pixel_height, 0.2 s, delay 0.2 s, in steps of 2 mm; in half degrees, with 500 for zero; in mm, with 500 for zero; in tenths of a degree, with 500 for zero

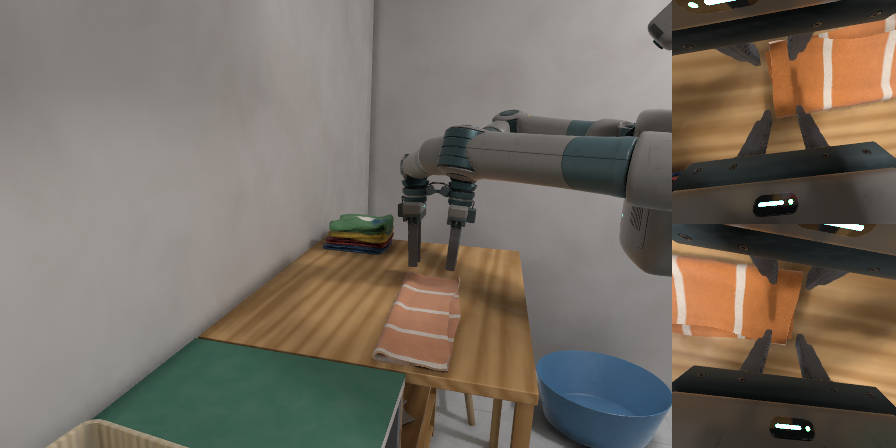R 321 435 1315, -8 100 -3, 29 5 95, 45. L 225 434 1343, 3 100 -7, -29 -6 -96, 45. Base. Camera 1254, 0 24 97, 100 -1 0

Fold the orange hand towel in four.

R449273394499499501500 L413268396499500500500 B500500500
